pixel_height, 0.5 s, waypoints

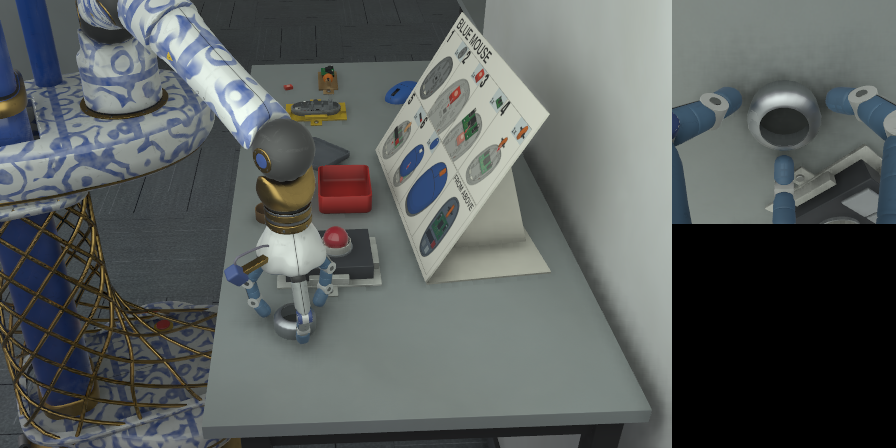R -63 678 815, 1 100 1, -26 -1 97, 71, tips 0 -44 146, 38 22 146, -38 22 146. Base. Camera 701, -1 55 84, 100 1 0

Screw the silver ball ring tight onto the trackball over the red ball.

R294314018500500500491t500505500i496498500m504498500 B501501500
